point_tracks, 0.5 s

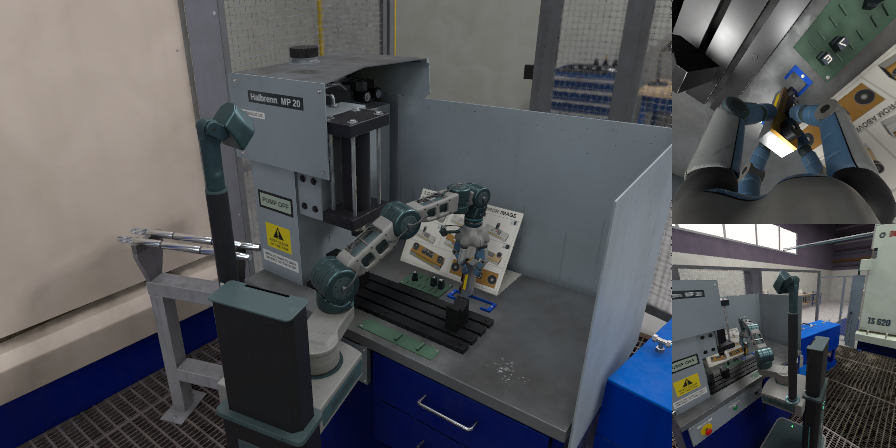R 454 145 1832, 4 91 42, 70 -32 64, 33, tips 0 -26 157, 23 0 159, 0 26 157, -26 0 164. Base. Camera 1034, -4 -91 -42
0: (471.4, 233.9, 1.782)
1: (464.7, 268.8, 1.815)
2: (473.2, 262.9, 1.849)
3: (0.000, -0.026, 0.157)
4: (0.023, 0.000, 0.159)
5: (0.000, 0.026, 0.157)
6: (-0.026, 0.000, 0.164)
base: (0.000, 0.000, 0.000)

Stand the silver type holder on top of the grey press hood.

0: (471.9, 216.9, 1.755)
1: (468.7, 250.4, 1.804)
2: (477.5, 246.2, 1.818)
3: (0.000, 0.000, 0.144)
4: (0.007, 0.000, 0.152)
5: (0.000, -0.013, 0.131)
6: (-0.010, 0.000, 0.158)
